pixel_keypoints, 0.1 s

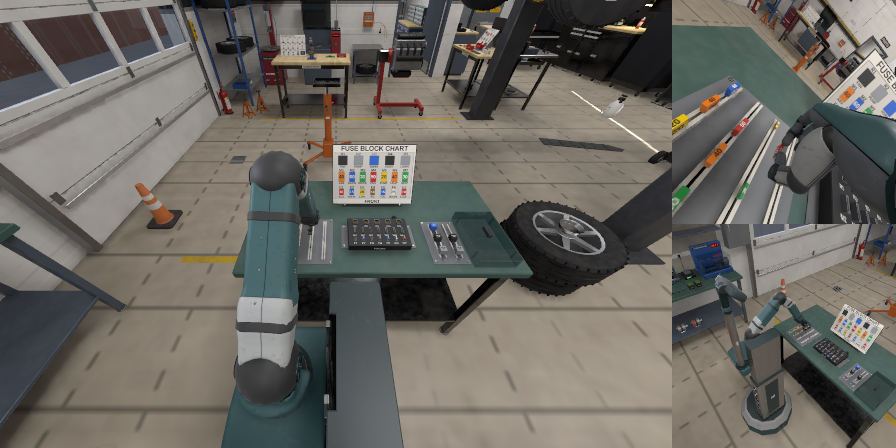R -108 24 1001, 0 68 73, 4 -73 68, 6, tips 18 32 107, 18 61 108, 6 44 67. Base. Head -90 47. Camera 817, 0 -69 -73

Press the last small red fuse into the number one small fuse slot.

R473481469475513475475509467t501505498i501494497m500500497 B500500500
